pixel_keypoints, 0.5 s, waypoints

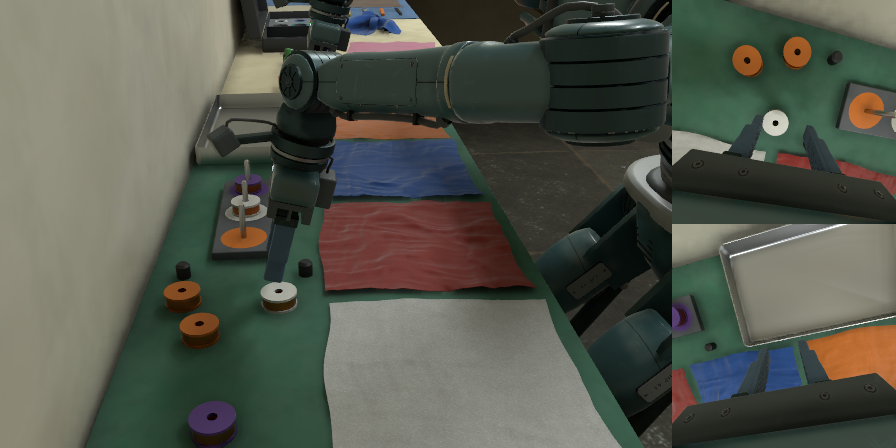R -45 -243 1239, -24 87 42, -5 -44 90, 40. L -69 37 802, -24 87 43, -4 -45 89, 57. Base. Camera 449, -1 -89 -45

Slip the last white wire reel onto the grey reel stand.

R490195500 L464459510443571509441622510 B500500500
